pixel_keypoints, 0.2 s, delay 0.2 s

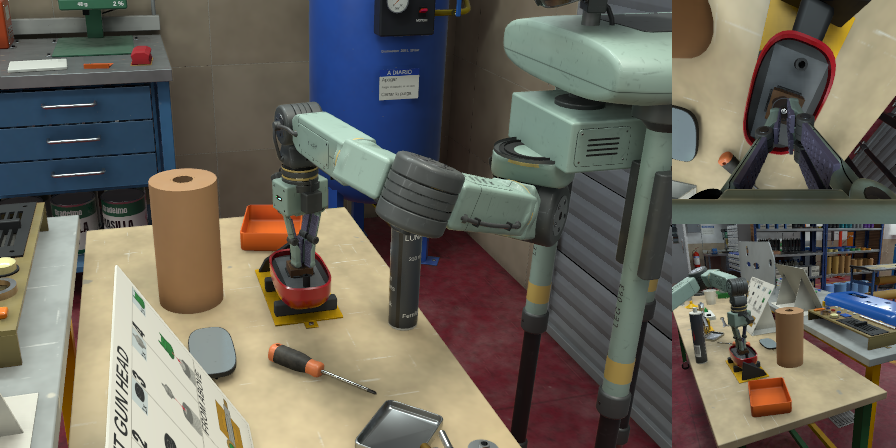R -63 58 1379, -1 92 39, 83 -21 51, 7. Base. Camera 690, 1 -92 -39

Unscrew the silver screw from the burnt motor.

R466452502464549500468542504 B500500500
